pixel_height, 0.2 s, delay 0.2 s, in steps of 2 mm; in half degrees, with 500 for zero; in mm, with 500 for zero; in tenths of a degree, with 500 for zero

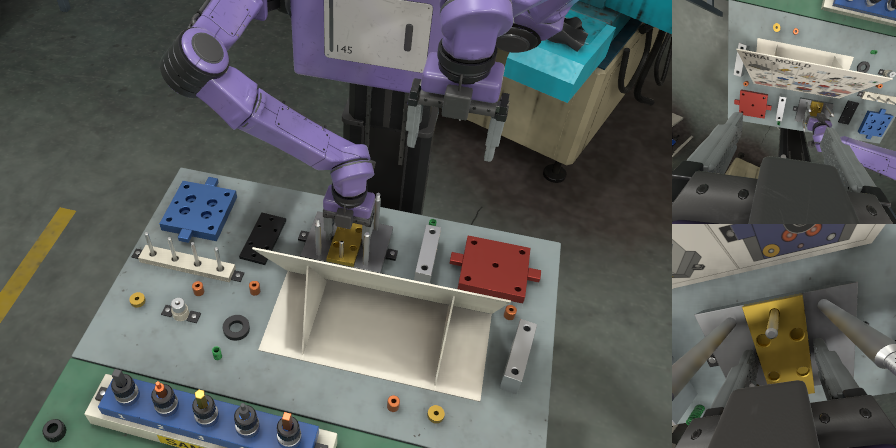R 25 1117 908, -1 100 1, -96 -1 26, 68. L 157 641 686, 0 100 0, -97 0 26, 94. Base. Camera 1975, 0 77 64, 100 0 0

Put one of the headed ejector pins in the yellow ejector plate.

R347231435500500500498 L451140667 B500500500
